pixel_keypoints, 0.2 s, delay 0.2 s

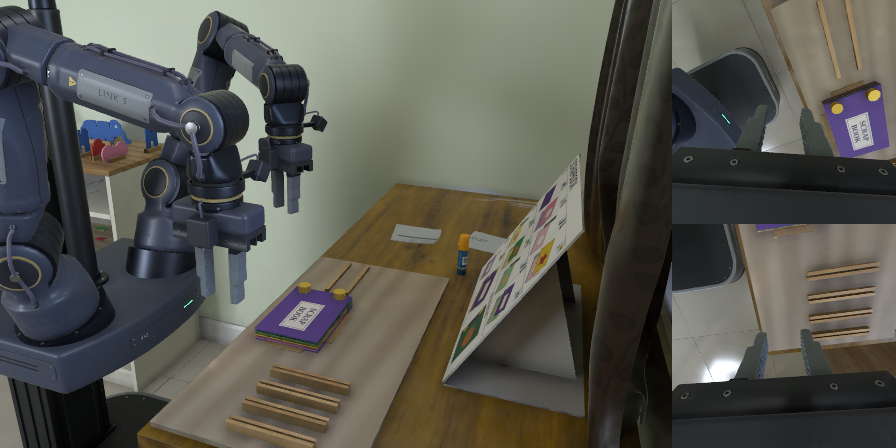R -150 87 755, -2 94 35, 91 16 -38, 36. L -96 -39 1088, -1 94 35, 65 28 -71, 36. Base. Camera 510, 1 -94 -35

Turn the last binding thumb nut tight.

done
